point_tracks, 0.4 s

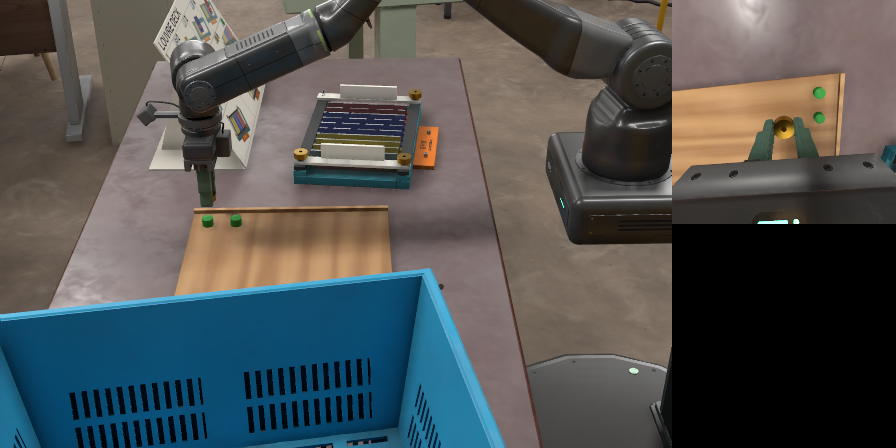R -213 -49 1690, 2 85 53, 3 -53 85, 24. Base. Camera 951, -2 -85 -53
0: (200.4, 128.5, 1.627)
1: (205.1, 200.1, 1.672)
2: (208.7, 186.7, 1.709)
base: (0.000, 0.000, 0.000)

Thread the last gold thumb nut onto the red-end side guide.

0: (226.8, 101.1, 1.708)
1: (233.9, 166.5, 1.763)
2: (230.3, 161.6, 1.778)
